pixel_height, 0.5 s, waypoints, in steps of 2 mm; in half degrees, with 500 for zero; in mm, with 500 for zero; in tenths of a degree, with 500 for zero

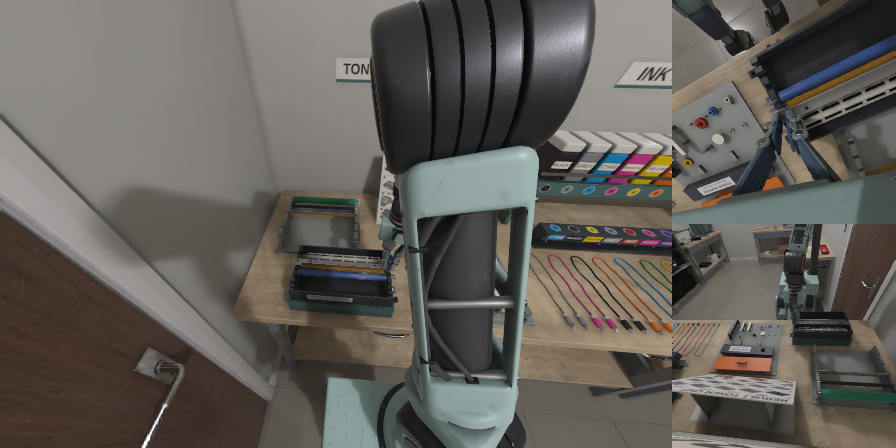R 161 557 395, 0 100 0, -96 0 27, 8. Base. Camera 1562, 0 70 71, 100 0 0

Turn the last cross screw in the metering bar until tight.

R389262502500587500506 B500500500
